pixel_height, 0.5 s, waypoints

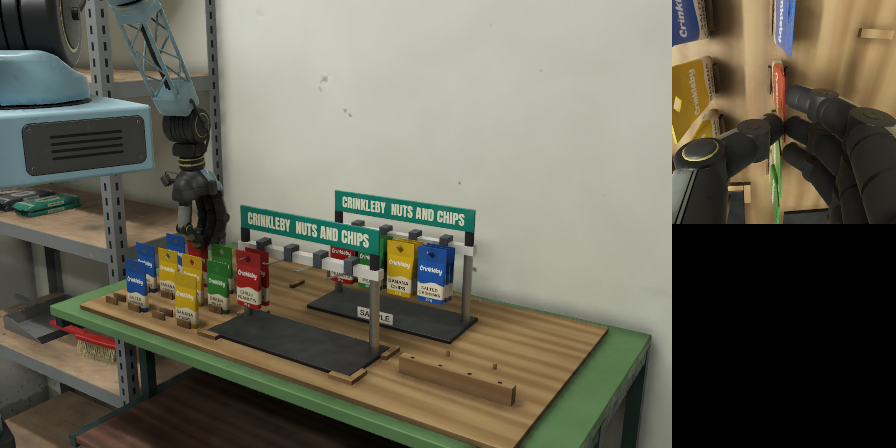R -320 481 1621, 6 99 9, 56 -11 82, 0, tips 0 -12 176, 30 8 179, 0 10 178, -30 10 178. Camera 614, 0 26 96, 100 0 0

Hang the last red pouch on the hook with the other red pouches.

R199222174500500499500t500506498i500497499m500496498r500500499
